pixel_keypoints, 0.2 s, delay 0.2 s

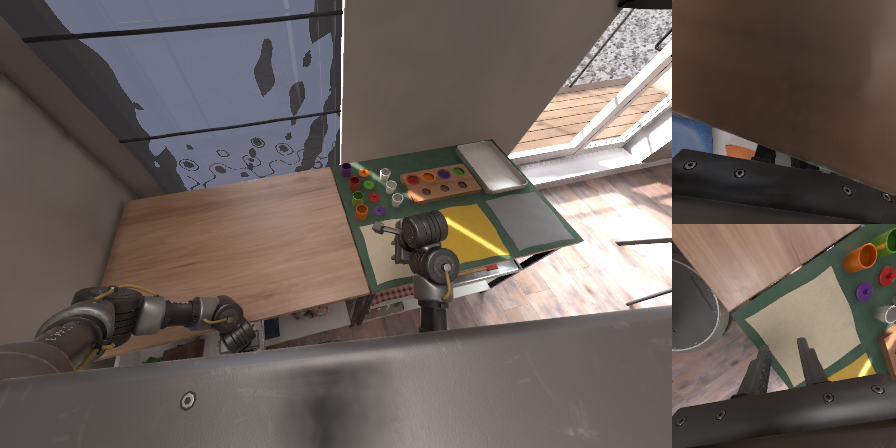R 176 78 712, -6 32 94, 9 -94 33, 34. L -319 422 815, -25 58 78, 94 -5 34, 16. Base. Head -6 57. Camera 1533, 0 -54 -84

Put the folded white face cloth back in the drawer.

R572522500558551500558525500 L398675487412681494397686493
